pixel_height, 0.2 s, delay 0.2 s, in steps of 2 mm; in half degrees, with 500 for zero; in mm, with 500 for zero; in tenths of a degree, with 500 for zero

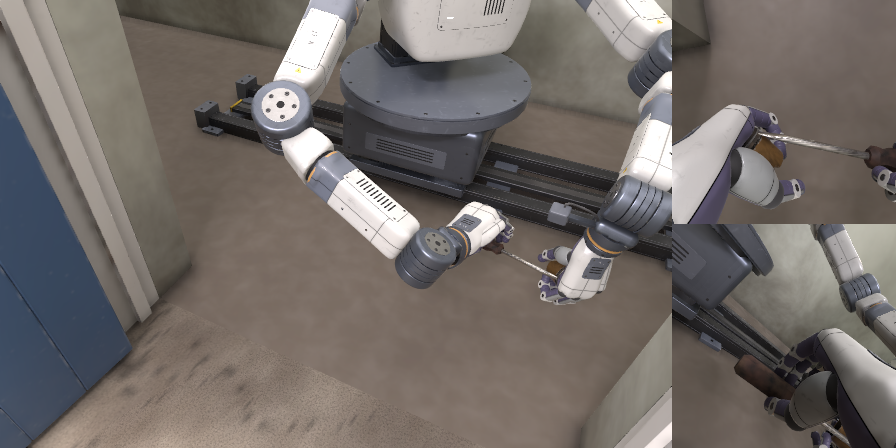R 276 602 631, 51 79 34, 49 -59 64, 19, tips 18 27 125, 22 62 125, 4 61 125, -13 58 122, -28 59 109. L 380 634 573, -13 71 69, 8 -69 72, 20, tips 15 -20 126, 22 -52 99, 3 -58 116, -12 -50 94, -20 -37 86. Base. Camera 746, 0 67 74, 100 -1 0

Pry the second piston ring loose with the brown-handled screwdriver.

R479241074500487502485t494523492i499490497m500491496r501495499l500500500 L540271055499502499481t499481493i500500499m500501500r500502497l505507491 B500500500
